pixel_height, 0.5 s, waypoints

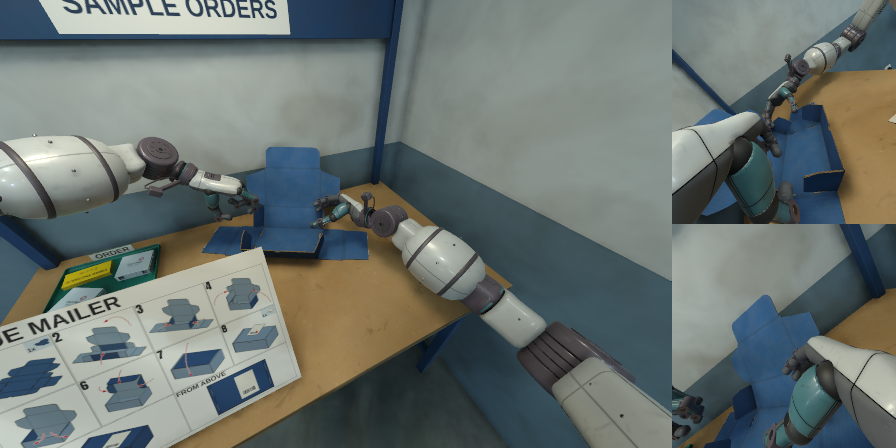R -64 463 604, -94 35 -1, 1 5 100, 90, tips 21 3 153, 30 113 155, 6 113 154. L -300 436 558, 16 99 5, -95 17 -28, 27, tips 24 -25 133, 25 -91 135, 8 -54 93. Base. Head 3 40. Camera 567, 0 64 77, 100 0 0

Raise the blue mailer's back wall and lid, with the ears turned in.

R315218106505500501501t500499499i500500500m500500500 L240215131500500500501t500500500i500499499m500500500 B500500500
